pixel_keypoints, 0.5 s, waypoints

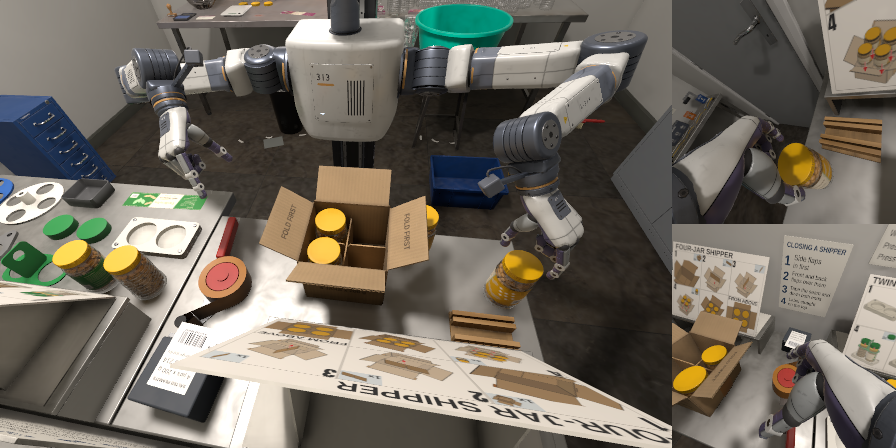R -246 -101 607, 53 64 56, -18 73 -66, 72, tips 15 -13 123, 16 106 124, 6 44 74, -10 40 67, -21 39 60. L 358 61 554, 6 64 77, -59 -60 54, 52, tips 15 -1 124, 15 -92 125, 6 -44 74, -10 -40 66, -21 -39 60. Base. Camera 635, -5 -64 -76

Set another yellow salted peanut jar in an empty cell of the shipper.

R329353500390404503367449497t500501500i500500501m500500500r500500500l500500500 L716499542674547522696571549t501486500i501516500m500500498r500500497l500499498 B500499500
